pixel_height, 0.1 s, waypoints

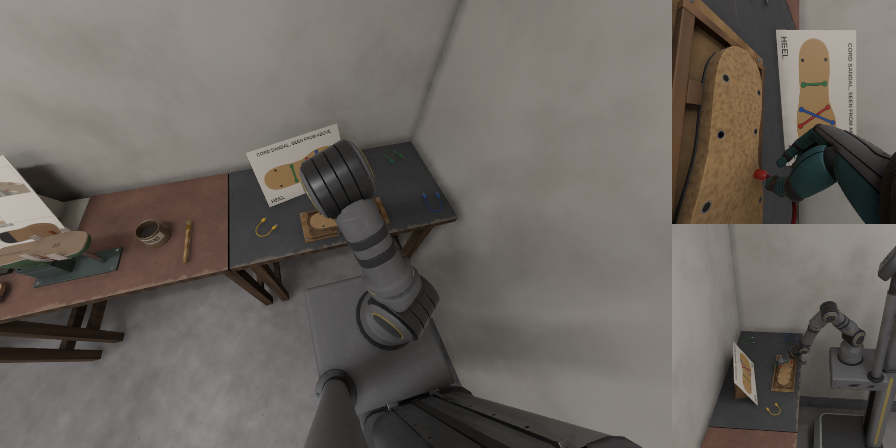R 37 678 491, 41 82 40, -68 -1 73, 8, tips 12 25 105, 13 53 105, 6 37 62. Base. Camera 740, 0 86 51, 100 0 0

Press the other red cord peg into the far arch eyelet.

R335204080500500500503t501498500i500502500m500500500 B500500501
